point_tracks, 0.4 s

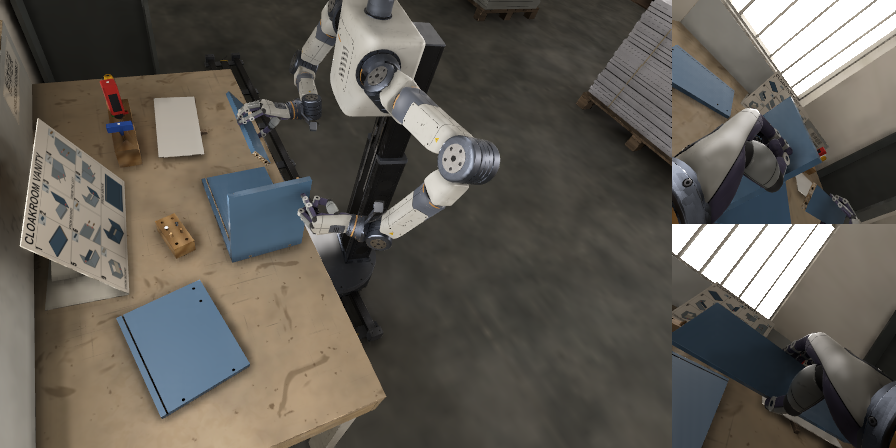R -281 -314 1354, -79 57 22, -47 -35 -81, 75, tips 16 5 125, 21 96 127, 4 94 125, -12 94 122, -28 93 108. L -83 -70 1087, -65 -68 34, 73 -45 51, 0, tips 21 -44 80, 17 -47 124, 6 -44 75, -10 -40 66, -23 -39 60. Base. Camera 1888, 16 -63 -76
0: (277.7, 104.7, 1.329)
1: (258.9, 135.2, 1.393)
2: (240.5, 119.7, 1.316)
3: (0.016, 0.005, 0.125)
4: (0.021, 0.096, 0.127)
5: (0.004, 0.094, 0.125)
6: (-0.012, 0.094, 0.122)
7: (-0.028, 0.093, 0.108)
10: (333.0, 227.5, 1.046)
11: (306.4, 195.1, 1.092)
12: (300.6, 198.2, 1.082)
13: (0.021, -0.044, 0.080)
14: (0.017, -0.047, 0.124)
15: (0.006, -0.044, 0.075)
16: (-0.010, -0.040, 0.066)
17: (-0.023, -0.039, 0.060)
base: (0.000, 0.000, 0.000)

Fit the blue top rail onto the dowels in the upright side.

0: (294.2, 116.1, 1.298)
1: (264.5, 141.3, 1.326)
2: (255.4, 124.0, 1.258)
3: (0.015, 0.039, 0.120)
4: (0.021, 0.082, 0.129)
5: (0.005, 0.080, 0.124)
6: (-0.011, 0.088, 0.122)
10: (332.9, 227.6, 1.046)
11: (306.4, 195.1, 1.092)
12: (300.6, 198.3, 1.082)
14: (0.017, -0.048, 0.125)
